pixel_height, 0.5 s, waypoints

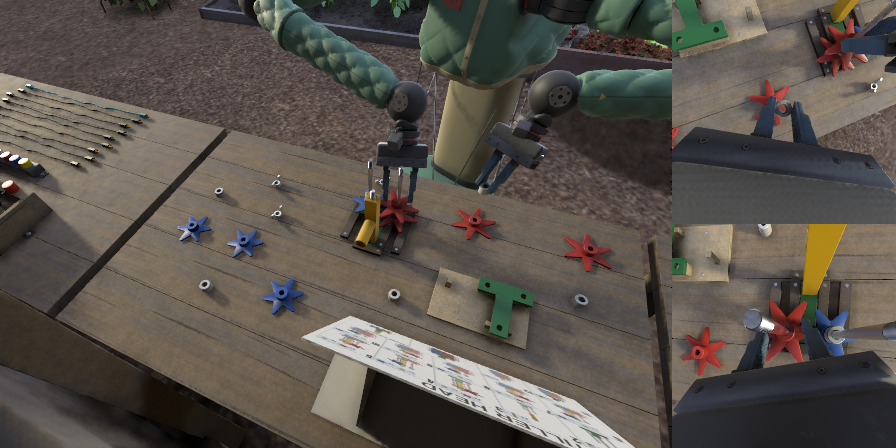R 110 616 556, -8 83 -55, -99 0 14, 47. L 304 579 550, -46 83 -32, -57 0 82, 23. Camera 698, -5 79 61, 100 6 0

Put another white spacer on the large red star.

R382176099499505500500 L441165175500487501478
